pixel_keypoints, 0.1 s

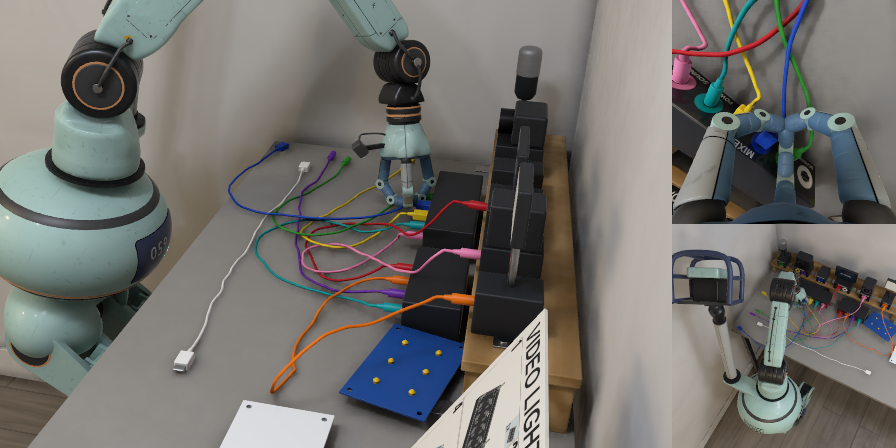R 126 -29 1469, 6 97 24, 5 -24 97, 0, tips 0 -7 133, 7 5 133, -4 5 132. Base. Camera 652, 3 -89 -45

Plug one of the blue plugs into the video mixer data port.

R574374498578481487577470510t500526471i468481454m530480455 B500500500
